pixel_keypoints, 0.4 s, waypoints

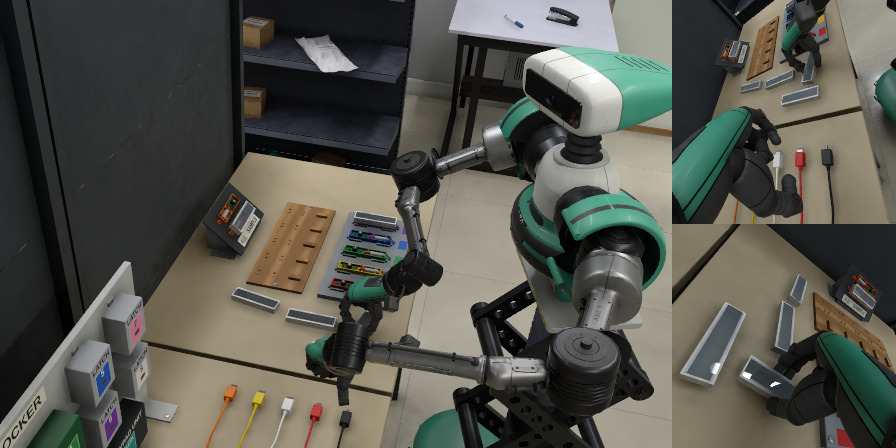R 50 214 1597, -9 80 59, -89 -33 31, 27, tips 15 25 126, 24 67 126, 7 67 127, -10 40 66, -22 38 59. L 3 282 1319, -6 82 57, 21 57 -79, 25, tips 16 -19 106, 16 -74 108, 7 -44 74, -10 -40 66, -21 -39 59. Base. Camera 1946, 6 -82 -57

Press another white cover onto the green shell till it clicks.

R529586501529655502517647499t501513496i499498498m499496497r500500497l501501497 L505664500503756498498725502t500501500i500500500m500500500r500500500l500500500 B500500500
